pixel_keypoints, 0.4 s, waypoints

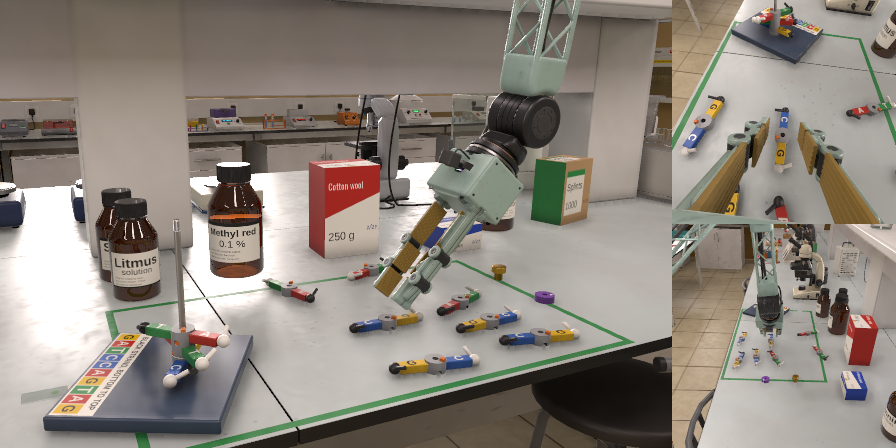R 99 97 963, -61 79 -7, -40 -22 89, 49. Base. Camera 1296, 1 -97 -24

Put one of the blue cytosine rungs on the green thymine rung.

R598535505 B500500500
